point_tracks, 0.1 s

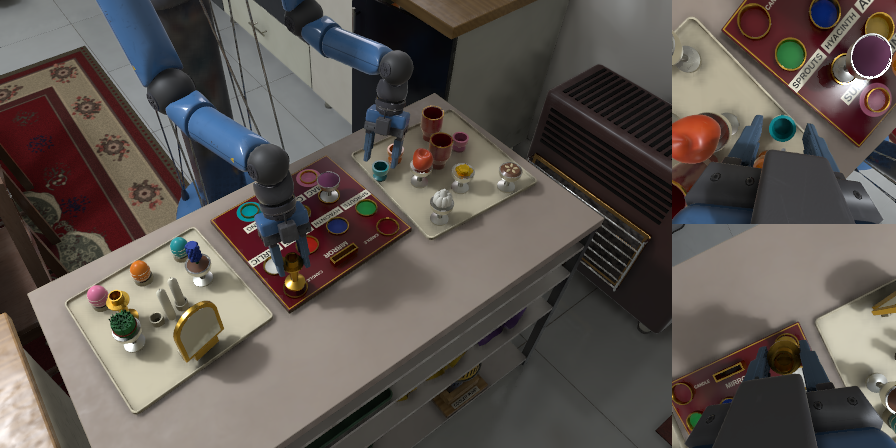R -87 81 1140, 16 84 51, -92 32 -24, 43. L 110 -159 1381, -11 85 52, -93 -28 25, 58. Base. Camera 1029, -2 -64 -77
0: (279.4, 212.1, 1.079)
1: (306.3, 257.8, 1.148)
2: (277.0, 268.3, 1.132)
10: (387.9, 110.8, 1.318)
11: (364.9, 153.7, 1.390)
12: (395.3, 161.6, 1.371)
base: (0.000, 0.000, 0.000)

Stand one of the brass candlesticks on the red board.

0: (279.4, 214.6, 1.086)
1: (305.0, 260.3, 1.154)
2: (278.2, 269.9, 1.140)
10: (387.3, 113.7, 1.326)
11: (364.8, 156.3, 1.398)
12: (395.1, 164.0, 1.378)
